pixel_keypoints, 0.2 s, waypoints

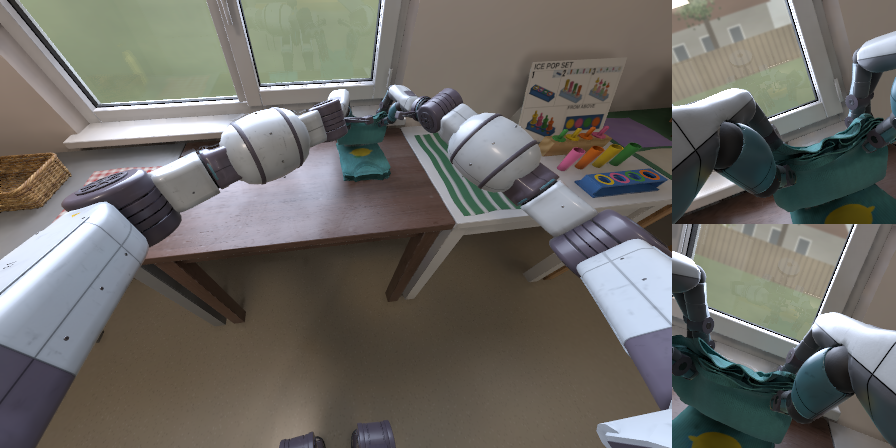R 161 -378 795, -35 13 93, -11 -99 10, 2, tips 22 39 154, 32 62 155, 7 62 154. L 38 -358 778, 22 6 97, 11 99 -9, 0, tips 21 -42 154, 28 -63 155, 6 -61 154. Base. Head -8 52. Camera 563, 0 -62 -79

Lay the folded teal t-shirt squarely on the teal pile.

R566315499545348500544344498t503534487i497479490m500491495 L504323499510355500509347499t504466487i501521490m501510495 B500500500 E500500
